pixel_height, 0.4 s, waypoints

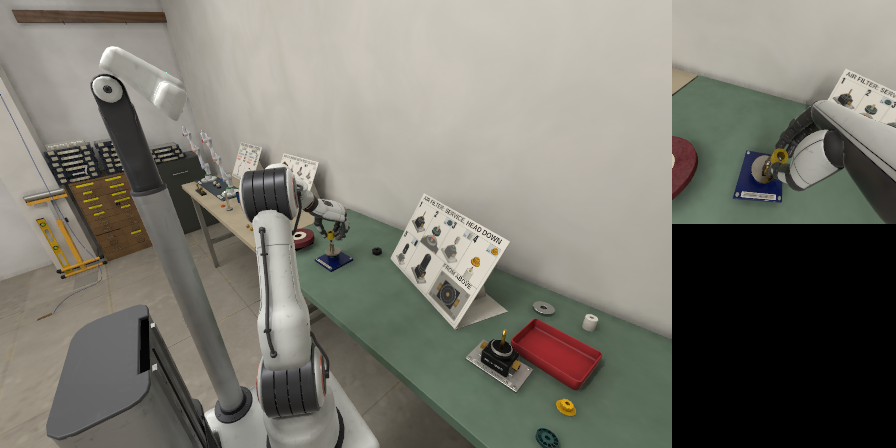R -78 565 1069, -7 96 26, 92 -3 38, 22, tips 22 44 177, 30 88 179, 6 85 176, -18 81 173, -40 84 155. Base. Camera 715, -4 44 89, 100 10 0

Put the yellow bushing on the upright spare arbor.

R330232139497500501485t503515496i499486496m500498499r500500500 B500500500
